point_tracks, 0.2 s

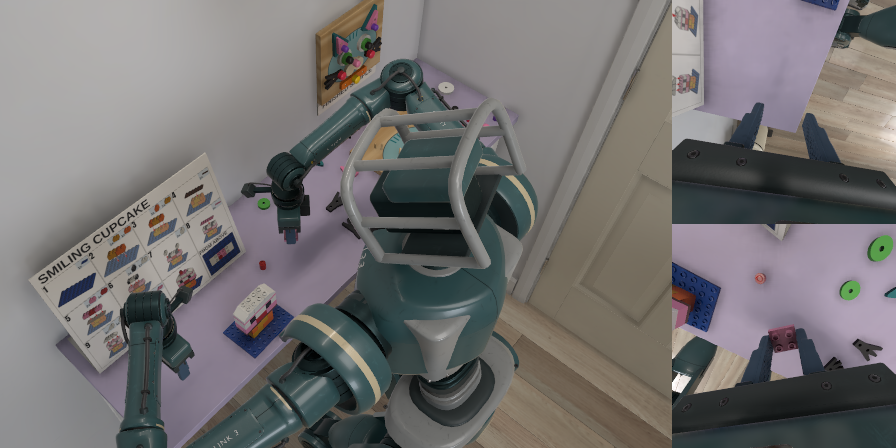R -101 18 1492, -1 59 81, -7 -81 59, 31. L -310 265 1260, 0 59 81, 78 51 -37, 50. Base. Camera 1322, 0 -59 -81
0: (287.2, 198.0, 1.395)
1: (290.1, 240.3, 1.477)
2: (289.5, 221.9, 1.507)
10: (158.0, 333.9, 1.164)
11: (184.6, 373.9, 1.247)
12: (159.1, 352.1, 1.274)
base: (0.000, 0.000, 0.000)

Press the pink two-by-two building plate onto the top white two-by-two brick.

0: (276.1, 209.3, 1.345)
1: (280.7, 246.4, 1.436)
2: (278.4, 239.1, 1.447)
10: (158.0, 333.9, 1.164)
11: (184.4, 373.9, 1.247)
12: (159.0, 352.2, 1.274)
